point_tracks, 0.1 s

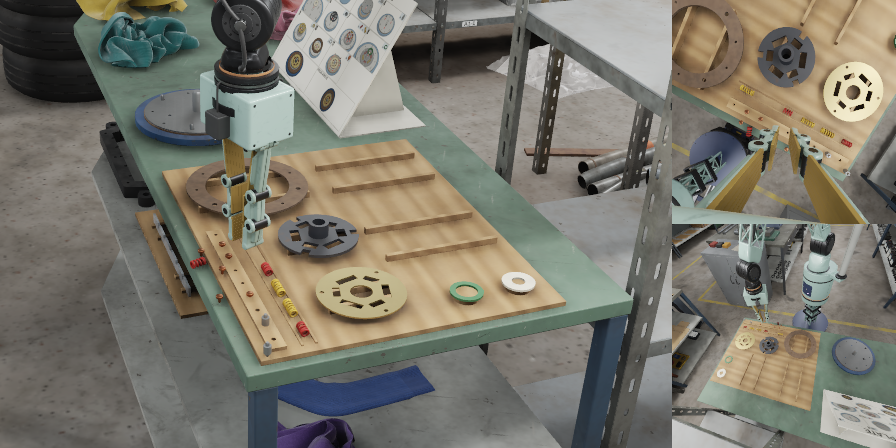R -135 6 1618, -5 86 51, 66 42 -63, 21. Base. Camera 919, 4 -87 -50
0: (245.3, 156.1, 1.556)
1: (236.6, 221.5, 1.631)
2: (253.1, 232.9, 1.605)
base: (0.000, 0.000, 0.000)

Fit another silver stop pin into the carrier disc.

0: (252.3, 175.1, 1.508)
1: (243.5, 242.6, 1.581)
2: (260.6, 254.3, 1.555)
